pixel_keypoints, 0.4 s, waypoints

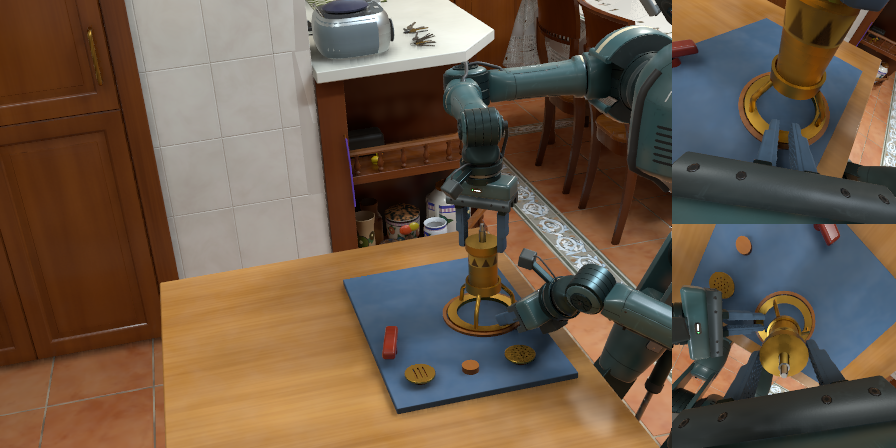R 252 30 1516, 9 89 44, -87 -15 47, 58. L 298 160 1531, -45 29 85, 78 -34 53, 14. Base. Camera 1705, -9 -89 -45

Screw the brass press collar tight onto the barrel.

R643431501661532499628519502 L715619502677637502664648502
